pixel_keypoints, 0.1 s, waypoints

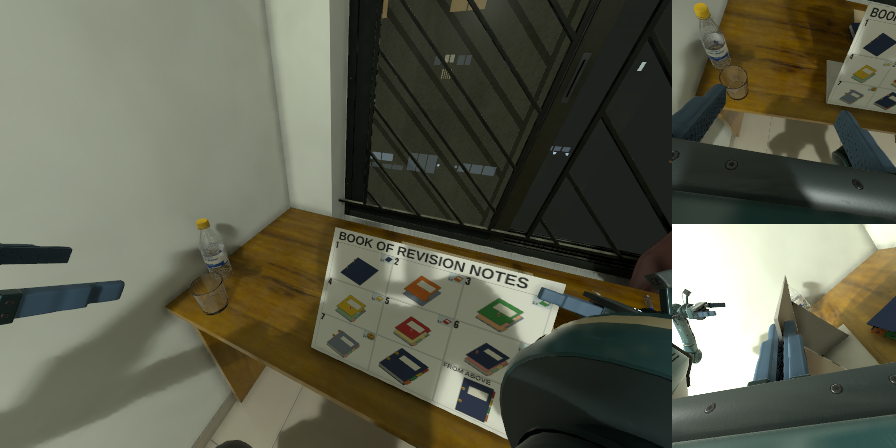R 360 120 382, -89 -32 33, 36 -2 93, 3. L -304 56 265, 31 13 94, 90 28 -34, 110. Base. Camera 1306, 0 -84 -55

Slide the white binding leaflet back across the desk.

R824660484730612489724606477 L083587500 B500500500
